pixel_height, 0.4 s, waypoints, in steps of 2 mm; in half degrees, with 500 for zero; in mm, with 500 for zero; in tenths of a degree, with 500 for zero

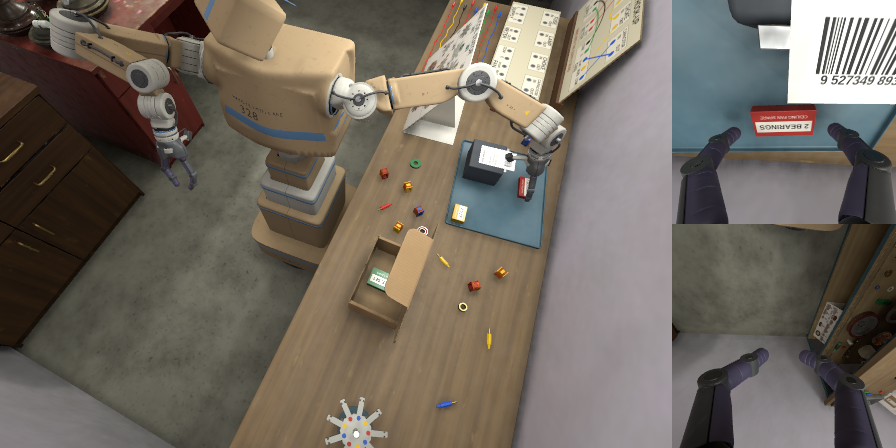R -483 829 543, -3 91 -42, 94 -11 -32, 35, tips 0 -26 146, 0 25 147. L 613 945 601, 25 97 -7, 28 0 96, 102, tips 0 60 146, 0 -59 147. Base. Camera 1785, -2 90 44, 100 3 0

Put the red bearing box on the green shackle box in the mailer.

R182183478500500500501t500501500i500500500 L525184412500505500475t500490500i500516500 B500500500
